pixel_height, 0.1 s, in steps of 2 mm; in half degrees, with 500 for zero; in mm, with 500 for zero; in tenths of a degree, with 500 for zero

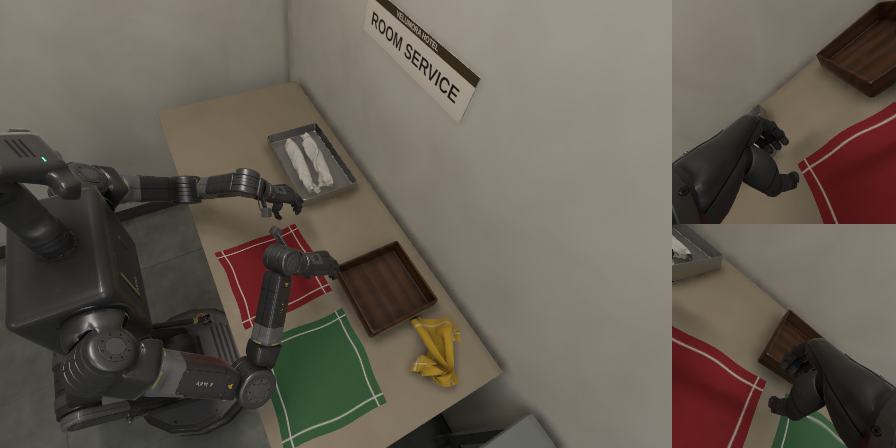R 19 938 462, 3 100 1, 89 -3 45, 44, tips 15 17 125, 21 76 126, 4 76 125, -13 77 122, -28 79 109. L -87 937 672, 4 100 2, -89 4 -46, 43, tips 15 -18 124, 21 -77 125, 4 -77 125, -13 -77 122, -28 -79 110. Base. Camera 1875, 7 82 56, 100 -8 0

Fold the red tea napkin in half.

R308278463500500500499t500500500i500500500m500500500r500498500l500500500 L278217464500500500499t500500500i500502500m500500500r500502500l500501500 B500500500
